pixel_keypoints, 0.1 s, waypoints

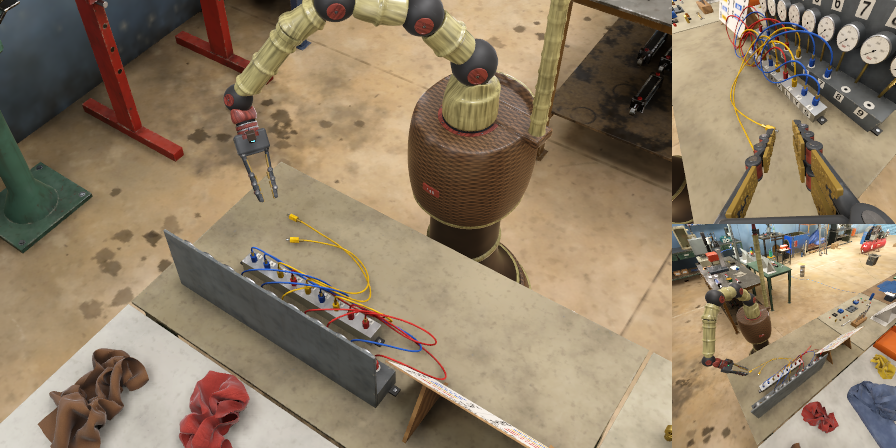R -196 -87 2257, 28 96 9, -94 29 -16, 28. Base. Camera 1792, -6 -65 -76

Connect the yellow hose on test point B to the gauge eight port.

R418393493441447501425456500 B499501500
